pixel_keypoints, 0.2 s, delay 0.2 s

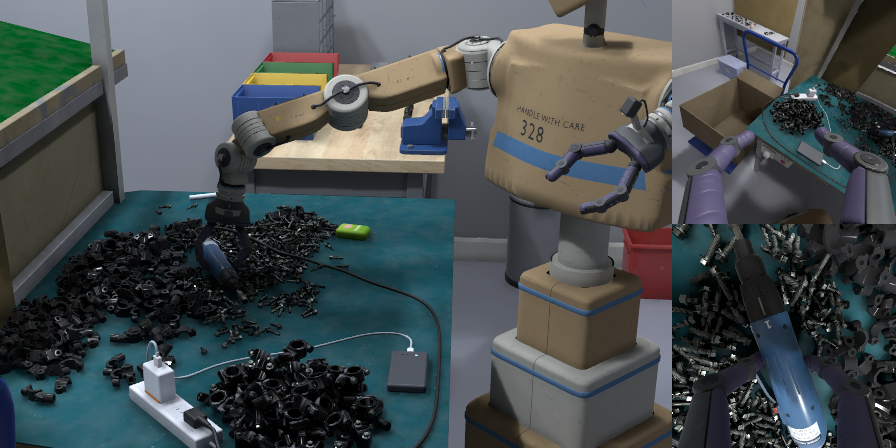R -246 87 2167, -17 96 23, -98 -15 -9, 41, tips 0 -28 146, 0 29 146. L 345 -50 1496, -83 55 -2, -39 -56 73, 70, tips 0 44 146, 0 -42 146. Camera 877, -1 -93 -36

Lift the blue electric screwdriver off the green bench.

R392478500394562500373557500t500532486i500456478 L801381500716423501752474499t500500499i500499500
